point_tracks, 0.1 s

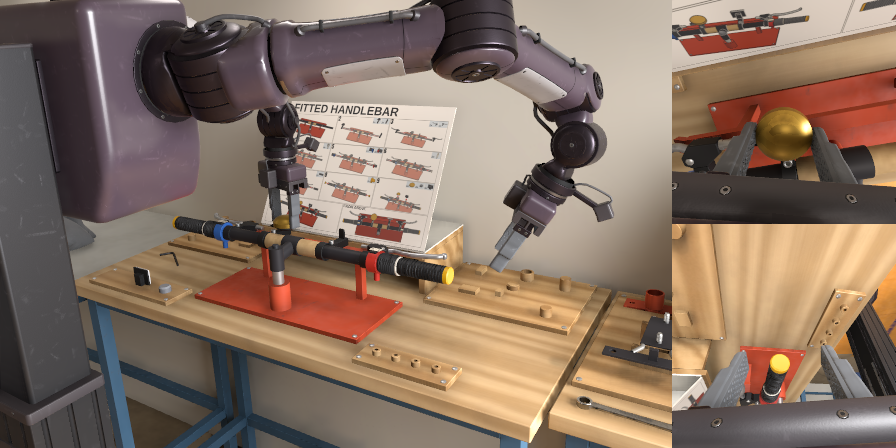R 265 48 1016, -43 79 44, -33 32 -89, 70. L -106 -10 1324, 5 95 32, 64 22 -74, 53. Base. Camera 545, -5 -95 -32
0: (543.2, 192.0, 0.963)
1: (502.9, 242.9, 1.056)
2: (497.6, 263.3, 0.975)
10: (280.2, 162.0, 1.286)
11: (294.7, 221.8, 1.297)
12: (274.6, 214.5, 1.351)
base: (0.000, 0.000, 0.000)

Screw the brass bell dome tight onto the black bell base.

0: (543.2, 192.3, 0.963)
1: (502.9, 243.1, 1.056)
2: (497.6, 263.5, 0.975)
10: (280.4, 162.2, 1.286)
11: (286.8, 222.8, 1.295)
12: (282.8, 213.8, 1.354)
